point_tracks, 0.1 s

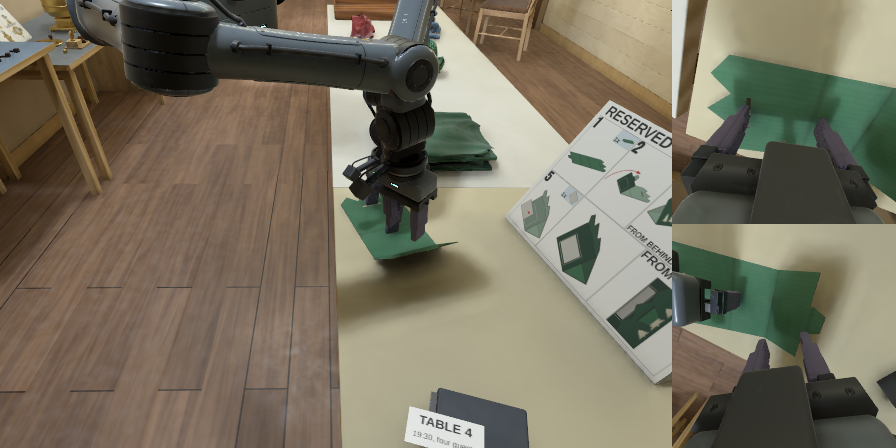R 124 2 754, 12 72 69, 70 44 -57, 46. L 102 -25 937, -2 77 64, 35 61 -71, 94. Base. Camera 580, 2 -78 -63
0: (403.8, 170.1, 0.672)
1: (389.9, 216.1, 0.773)
2: (419.0, 232.2, 0.736)
10: (386.3, 165.8, 0.860)
11: (392.1, 227.7, 0.896)
12: (370.4, 197.5, 0.977)
base: (0.000, 0.000, 0.000)

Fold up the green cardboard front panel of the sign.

0: (398.7, 173.5, 0.665)
1: (391.3, 217.6, 0.769)
2: (413.3, 238.2, 0.724)
10: (386.6, 167.9, 0.861)
11: (391.7, 229.3, 0.900)
12: (370.2, 198.2, 0.980)
